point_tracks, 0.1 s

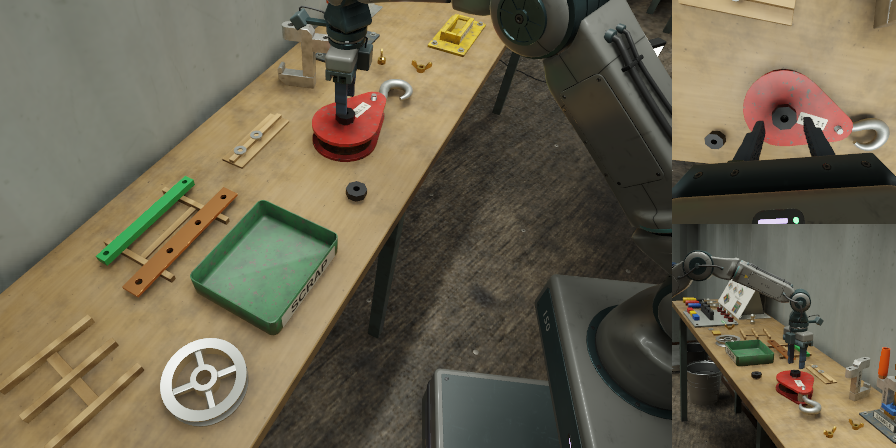R 18 -242 894, 0 62 78, 26 -75 60, 50. Camera 639, 1 -64 -77
0: (345.6, 40.0, 0.800)
1: (339.8, 109.0, 0.873)
2: (348.9, 87.5, 0.915)

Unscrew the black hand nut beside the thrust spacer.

0: (346.4, 53.3, 0.820)
1: (340.1, 119.5, 0.892)
2: (349.3, 98.1, 0.935)
